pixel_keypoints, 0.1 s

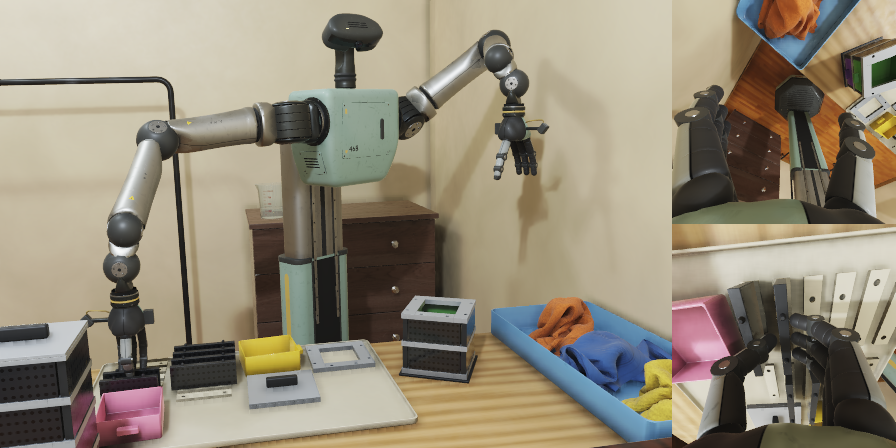R -453 320 1380, 3 98 17, -17 -17 97, 15, tips 0 -17 145, 23 16 147, 0 16 147, -23 16 146. L 480 -142 1693, 3 98 17, -72 14 -68, 126, tips 0 76 145, 23 -74 147, 0 -74 147, -23 -74 147. Base. Camera 607, -3 -99 -17

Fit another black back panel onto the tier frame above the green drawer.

R291637501295717504297711498t500504500i500494500m500495500r500495500 L675354500660424500688417500 B500500500
